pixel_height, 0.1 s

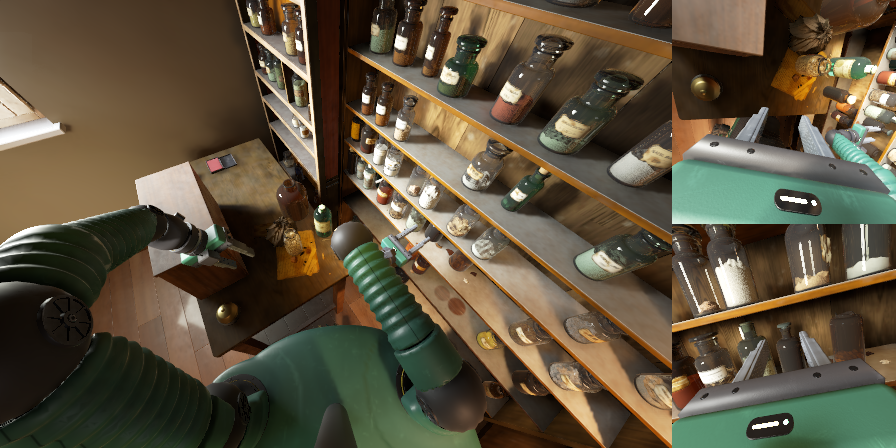R 319 723 440, 84 -8 54, 54 0 -84, 54. L -273 592 279, 34 93 17, 83 -38 41, 54. Base. Camera 847, 0 83 56, 100 0 0

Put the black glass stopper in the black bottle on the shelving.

done
